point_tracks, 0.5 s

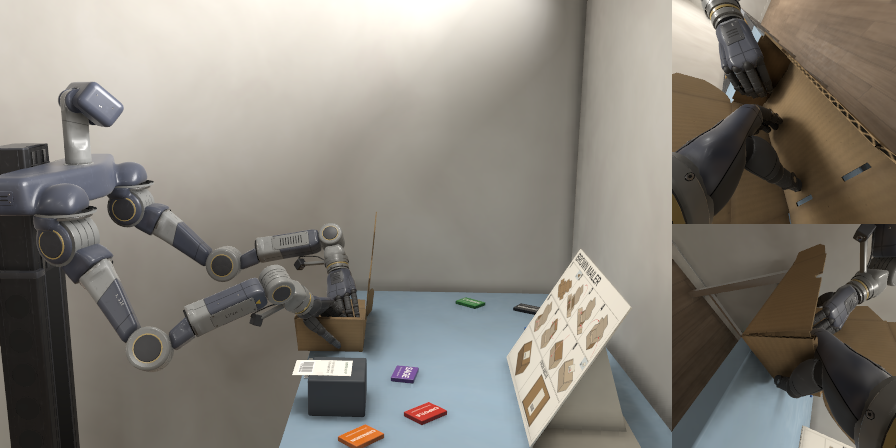R -1 280 1725, 63 77 9, 10 -19 98, 8, tips 13 33 125, 21 57 124, 4 56 124, -12 56 121, -28 57 109. L 25 258 1877, 31 94 13, 12 -18 98, 92, tips 9 7 124, 17 -103 124, 4 -98 125, -12 -100 122, -28 -100 105. Base. Camera 1486, -1 -98 -20
0: (302.8, 301.9, 1.714)
1: (334.1, 342.4, 1.711)
2: (335.3, 338.2, 1.739)
3: (0.013, 0.033, 0.125)
4: (0.021, 0.057, 0.124)
5: (0.004, 0.056, 0.124)
6: (-0.012, 0.056, 0.121)
7: (-0.028, 0.057, 0.109)
10: (330.4, 279.5, 1.861)
11: (346.9, 316.0, 1.932)
12: (342.4, 329.5, 1.822)
13: (0.009, 0.007, 0.124)
14: (0.017, -0.103, 0.124)
15: (0.004, -0.098, 0.125)
16: (-0.012, -0.100, 0.122)
17: (-0.028, -0.100, 0.105)
base: (0.000, 0.000, 0.000)

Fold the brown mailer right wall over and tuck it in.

0: (303.0, 301.3, 1.713)
1: (336.1, 339.7, 1.715)
2: (336.7, 336.8, 1.735)
3: (0.014, 0.045, 0.121)
4: (0.020, 0.051, 0.123)
5: (0.005, 0.054, 0.123)
6: (-0.012, 0.054, 0.121)
10: (332.0, 288.0, 1.863)
11: (347.0, 324.8, 1.929)
12: (342.9, 337.6, 1.834)
13: (0.015, -0.002, 0.126)
14: (0.021, -0.096, 0.126)
